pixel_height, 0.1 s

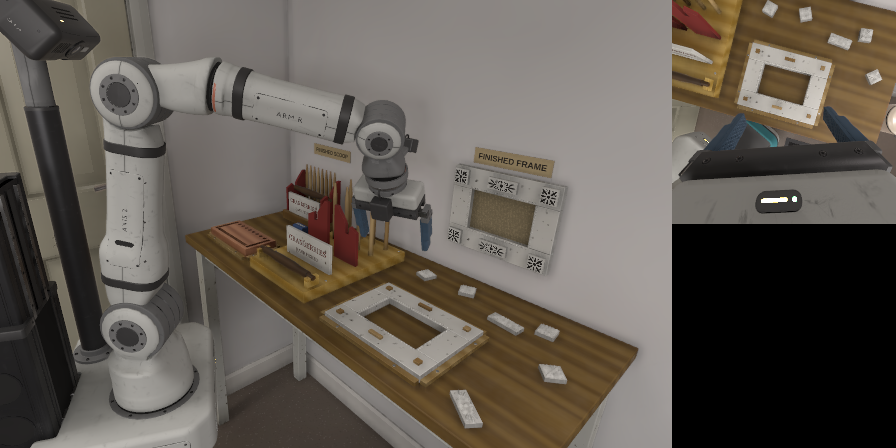R 112 301 721, 19 91 36, 87 1 -48, 110. Base. Camera 564, 1 36 93, 100 -2 0

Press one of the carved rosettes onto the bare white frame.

R393235262500500500500 B522500500
